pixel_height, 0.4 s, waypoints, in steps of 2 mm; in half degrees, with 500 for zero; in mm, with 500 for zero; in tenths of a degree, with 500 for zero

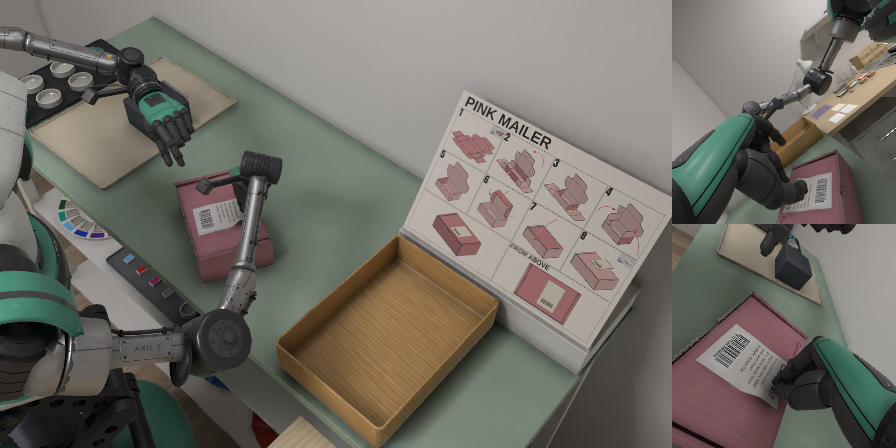R -184 1058 979, 1 100 -2, -38 2 92, 0, tips 15 44 124, 22 50 126, 4 49 125, -12 51 122, -27 52 110. L -315 947 1005, 34 80 -50, -45 60 66, 37, tips 21 -11 124, 15 -82 126, 6 -43 74, -10 -40 66, -21 -39 59. Base. Camera 1947, 0 75 66, 100 0 0

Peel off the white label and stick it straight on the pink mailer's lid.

R248212438498500500500t501507497i499495497m500499499r500500500l500500500 L175156502501499502503t494502501i500499500m500500500r500500500l500500500 B500500500
